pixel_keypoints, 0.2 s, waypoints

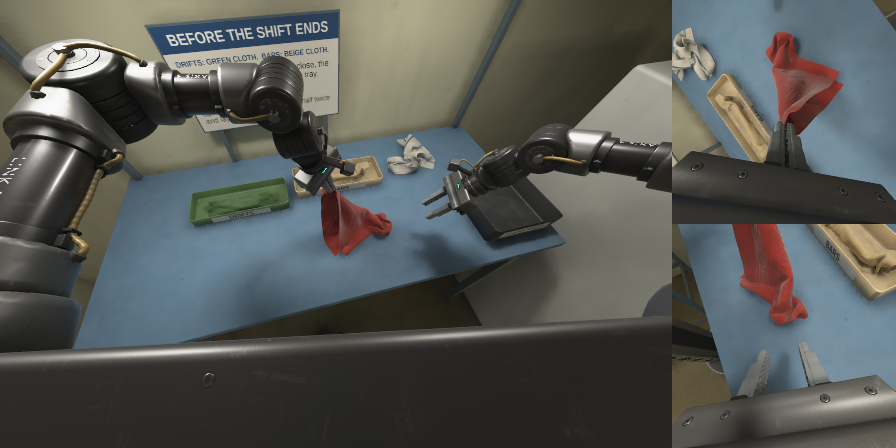R 276 -45 667, -58 42 69, 3 -84 54, 40. L -18 -100 600, 24 29 93, -58 81 -10, 2. Base. Head -3 57. Camera 669, 0 -54 -84

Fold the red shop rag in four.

R630446489589487489587463490 L476398456488436470491429469 B500500500
